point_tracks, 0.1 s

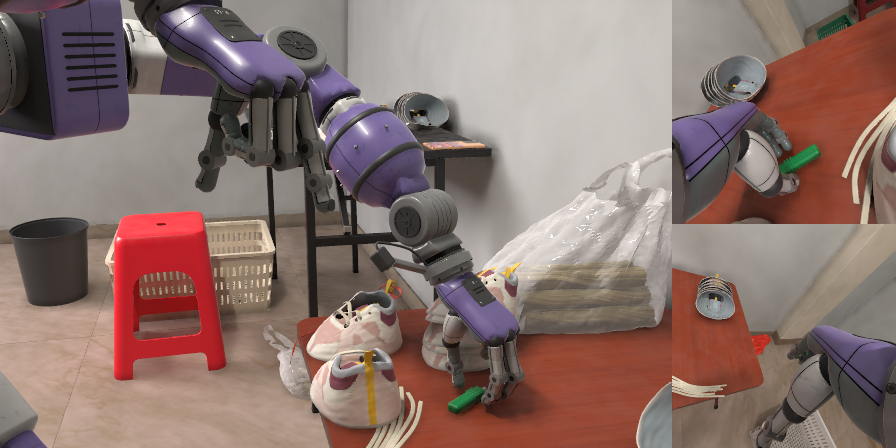R -58 -29 499, 0 96 29, 84 16 -52, 72, tips 15 -12 123, 16 105 124, 6 43 75, -10 40 66. L 175 203 801, 0 96 29, -69 -21 69, 32, tips 15 -23 124, 24 -70 125, 6 -70 125, -10 -40 66. Camera 444, 0 -96 -29
0: (255.7, 25.3, 0.464)
1: (217.5, 179.2, 0.523)
2: (309.0, 194.2, 0.474)
3: (0.015, -0.012, 0.123)
4: (0.016, 0.105, 0.124)
5: (0.006, 0.043, 0.075)
6: (-0.010, 0.040, 0.066)
10: (480.6, 296.3, 0.766)
11: (457.3, 377.0, 0.819)
12: (492.3, 393.0, 0.783)
13: (0.015, -0.023, 0.124)
14: (0.024, -0.070, 0.125)
15: (0.006, -0.070, 0.125)
16: (-0.010, -0.040, 0.066)

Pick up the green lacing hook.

0: (255.6, 25.1, 0.464)
1: (217.4, 179.0, 0.523)
2: (308.9, 194.1, 0.474)
4: (0.016, 0.106, 0.124)
10: (480.2, 300.3, 0.768)
11: (456.9, 380.5, 0.821)
12: (492.1, 396.7, 0.785)
14: (0.024, -0.071, 0.125)
16: (-0.010, -0.040, 0.067)
